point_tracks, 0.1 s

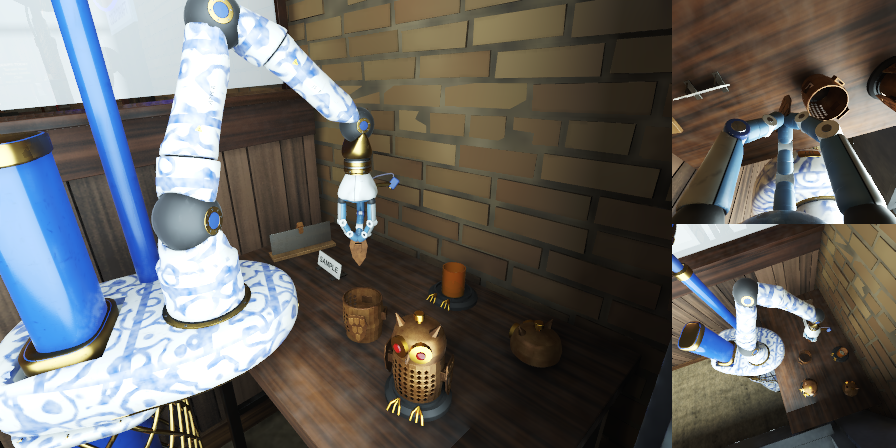R 53 26 879, 4 94 33, -21 33 -92, 0, tips 0 -8 146, 6 5 146, -5 5 145. Base. Camera 561, -7 -92 -38
0: (356.7, 184.1, 0.840)
1: (358.1, 232.6, 0.889)
2: (356.8, 235.7, 0.870)
3: (0.000, -0.008, 0.146)
4: (0.006, 0.005, 0.146)
5: (-0.005, 0.005, 0.145)
base: (0.000, 0.000, 0.000)

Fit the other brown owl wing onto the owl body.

0: (366.0, 199.0, 0.831)
1: (367.4, 247.2, 0.881)
2: (365.1, 251.3, 0.858)
3: (0.000, 0.006, 0.138)
4: (-0.011, -0.006, 0.133)
5: (0.011, -0.006, 0.133)
